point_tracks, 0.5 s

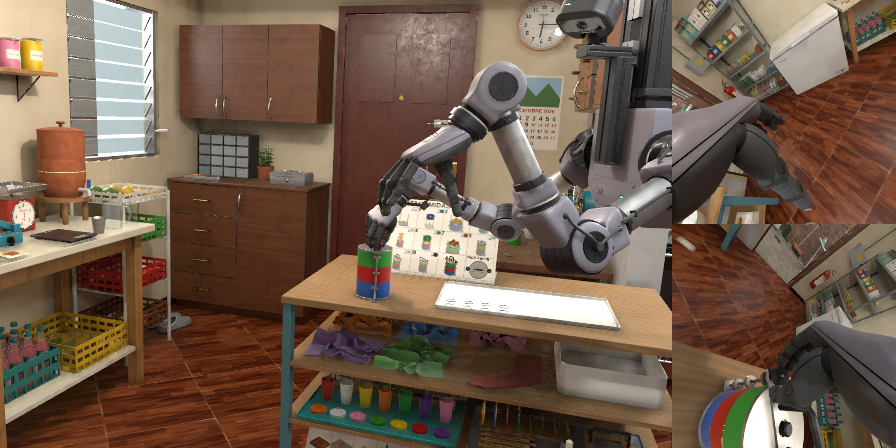R 133 63 1881, -23 91 35, -64 13 -76, 31, tips 15 24 124, 23 70 126, 5 70 126, -11 40 65, -27 38 59. L 139 -25 983, -4 98 18, 100 4 1, 96, tips 15 12 123, 26 -105 124, 5 -106 125, -16 -106 122, -40 -102 103. Base. Camera 1357, 4 -98 -18
0: (387.6, 208.0, 1.840)
1: (382.4, 242.1, 1.901)
2: (372.8, 244.7, 1.862)
3: (0.015, 0.024, 0.124)
4: (0.023, 0.070, 0.126)
5: (0.005, 0.070, 0.126)
6: (-0.011, 0.040, 0.065)
7: (-0.027, 0.038, 0.059)
10: (425.2, 132.8, 0.961)
11: (455.9, 208.7, 0.983)
12: (384.8, 206.0, 0.982)
13: (0.015, 0.012, 0.123)
14: (0.026, -0.105, 0.124)
15: (0.005, -0.106, 0.125)
16: (-0.016, -0.106, 0.122)
17: (-0.040, -0.102, 0.103)
base: (0.000, 0.000, 0.000)

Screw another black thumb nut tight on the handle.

0: (389.6, 206.9, 1.858)
1: (378.1, 241.4, 1.908)
2: (376.8, 244.7, 1.858)
4: (0.022, 0.070, 0.126)
6: (-0.012, 0.040, 0.065)
10: (425.1, 132.7, 0.961)
11: (455.8, 208.6, 0.983)
12: (384.6, 205.8, 0.982)
